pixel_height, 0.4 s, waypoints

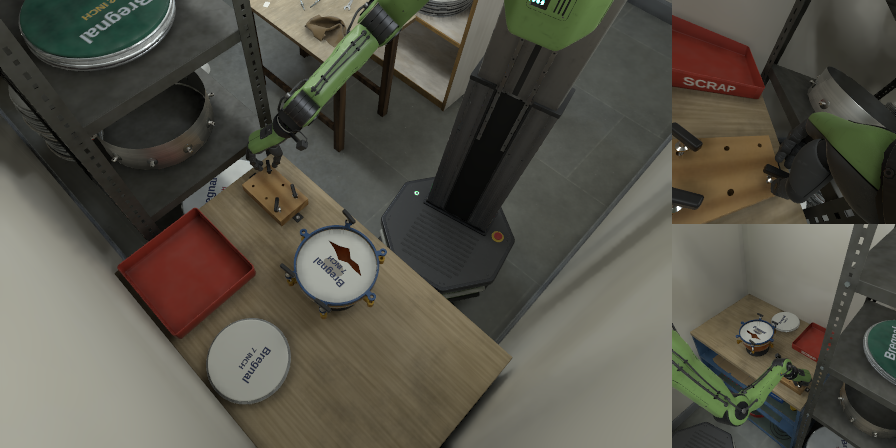R -185 1046 716, -1 100 -3, -100 -1 -6, 22, tips 14 27 125, 24 65 126, 7 65 125, -10 41 60. Base. Camera 1116, 0 89 46, 100 0 0

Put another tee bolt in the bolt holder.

R265160088501504499499t501501500i500502500m500501500r500499506 B500500500
